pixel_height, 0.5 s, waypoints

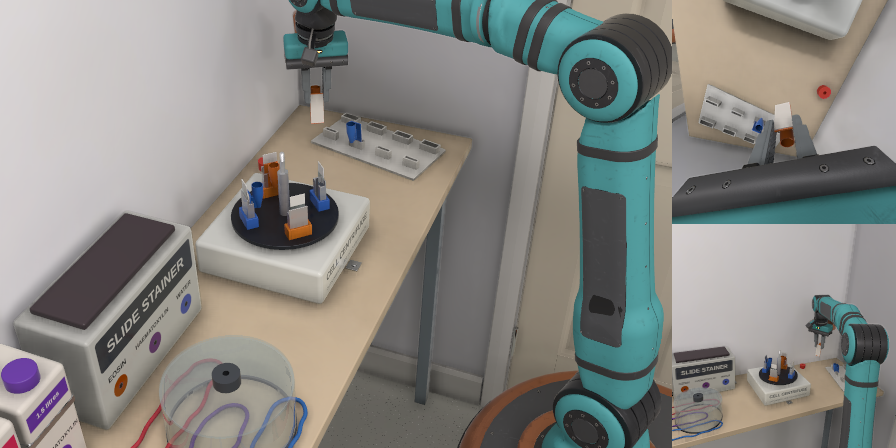R -40 768 1417, -1 100 9, -99 1 -13, 24. Camera 943, 0 60 80, 100 0 0

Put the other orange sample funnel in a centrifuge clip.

R302119230508480503476
